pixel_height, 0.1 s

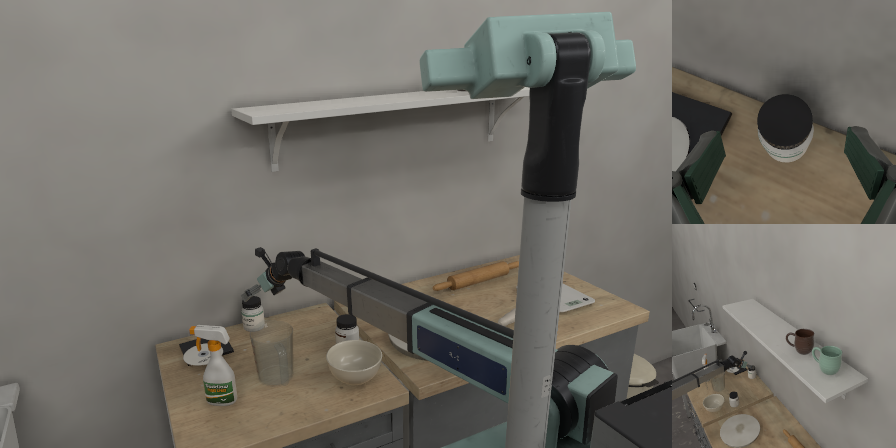R -292 748 1518, -58 64 50, 66 0 75, 96. Camera 890, -2 33 94, 100 5 0

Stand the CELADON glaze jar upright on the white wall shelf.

R254299107
